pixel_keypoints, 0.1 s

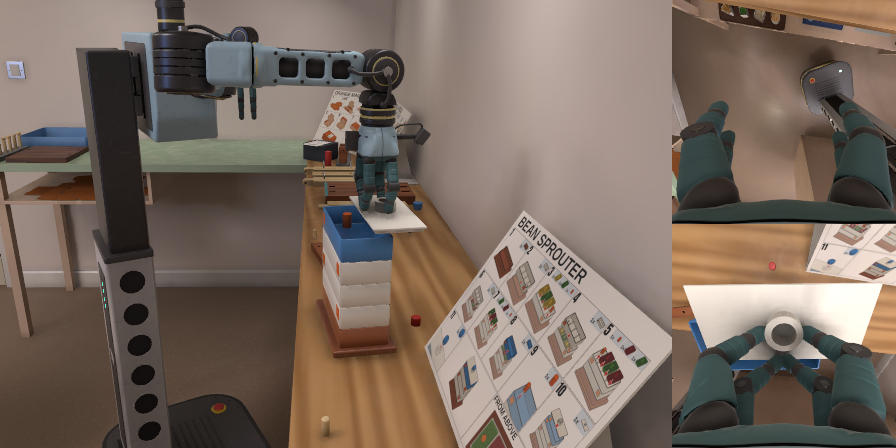R 67 -39 972, -1 95 32, 18 32 -93, 32, tips 19 -24 130, 19 24 131, -19 4 131, -19 -6 131. L -277 -349 1749, -1 94 33, 16 33 -93, 112, tips 19 66 131, 19 -66 131, -19 -66 131, -19 66 131. Base. Camera 543, 1 -95 -32

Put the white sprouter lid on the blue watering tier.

R514363525510459517514467532t500512496i500480493m500480489r500519490 L410273500412337500411328500i500500500m500500500 B500500500
